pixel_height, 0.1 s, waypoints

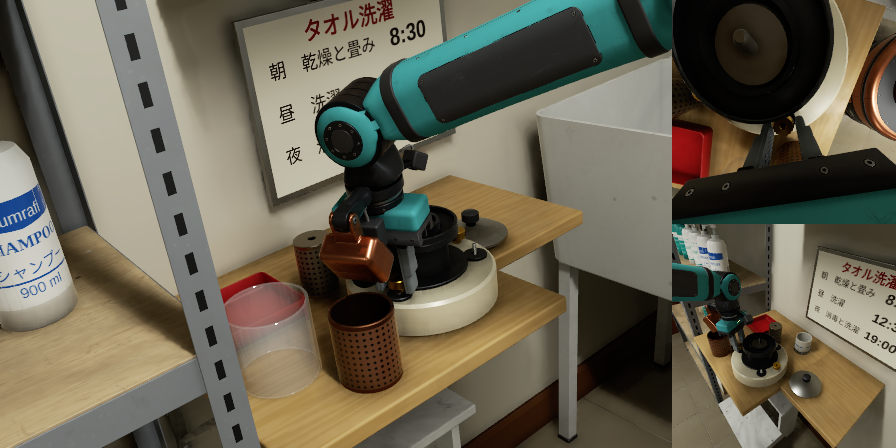R 7 442 804, 6 99 12, 89 0 -46, 31. Camera 518, -6 40 91, 99 16 0

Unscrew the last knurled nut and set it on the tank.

R393279076500586500500
